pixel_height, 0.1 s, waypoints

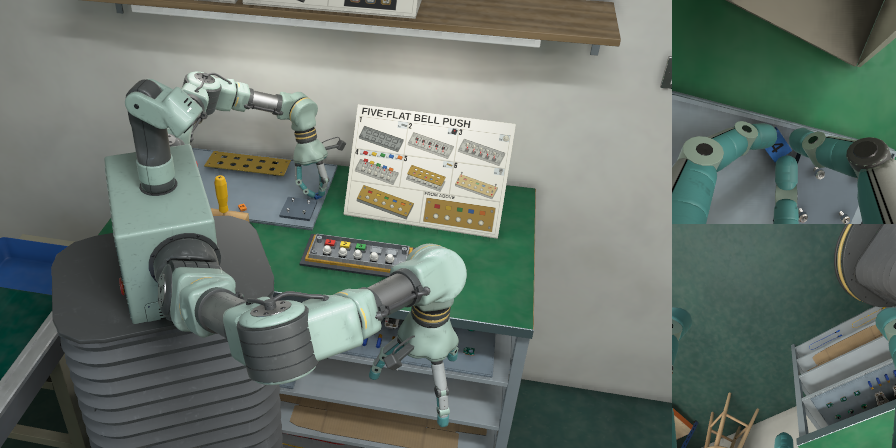R 147 977 872, 0 100 0, -30 0 96, 142, tips 0 -82 147, 71 41 147, -71 41 147. L -47 1222 1790, 20 94 -26, 59 -33 -74, 16, tips 0 13 145, 15 -6 147, -16 -7 147. Base. Camera 1254, 0 60 80, 100 0 0

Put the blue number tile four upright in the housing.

R422380276500500500500 L317187042500499500485t500500500i495500498m505501498 B500500499
